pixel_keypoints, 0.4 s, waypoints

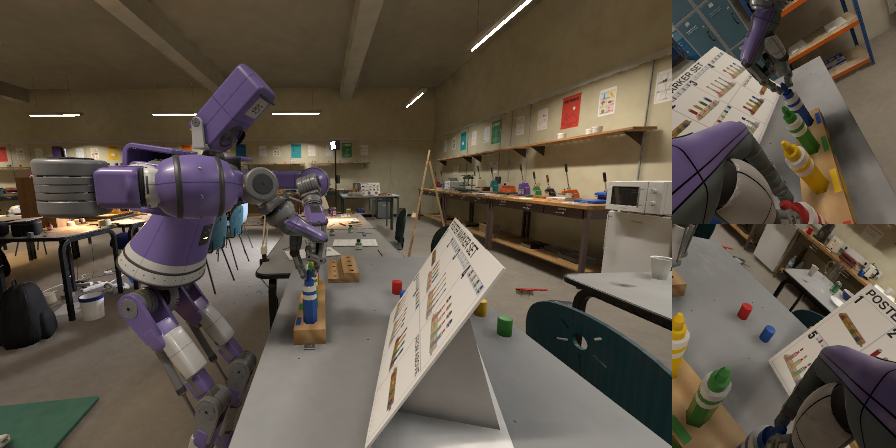R -60 108 677, 2 99 15, 95 -6 31, 2, tips 15 34 125, 16 57 126, 7 44 66, -10 41 59. L -71 75 913, 1 99 10, -31 -9 94, 1, tips 15 -34 125, 16 -57 126, 7 -44 66, -10 -42 59. Base. Camera 1181, -1 -99 -15

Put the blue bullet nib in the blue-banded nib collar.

R471495501470573502476572499t501506498i501493498m500500501r500500500 L476478501475536496477537505t501494499i501508498m500500501r500500500 B500500500
